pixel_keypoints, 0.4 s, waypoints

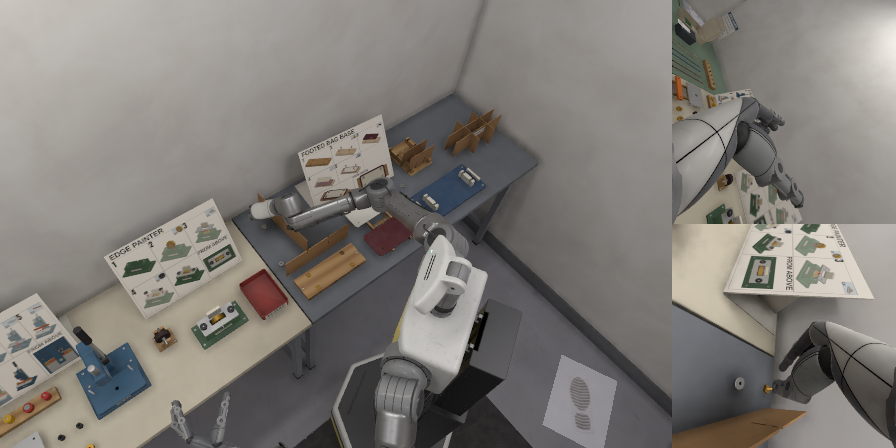R -313 -33 1962, -20 5 98, -97 12 -21, 7, tips 16 34 134, 17 67 135, 7 47 80, -11 44 71. L -331 438 1187, -18 -91 38, 98 -14 12, 104, tips 9 10 133, 25 -112 135, 7 -113 135, -11 -113 131. Base. Camera 1735, 4 -54 -84

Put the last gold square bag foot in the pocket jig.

R415470530420472528411472528t500500500i500500500m500500500r500500500 L369841500391756500340770500 B500500500
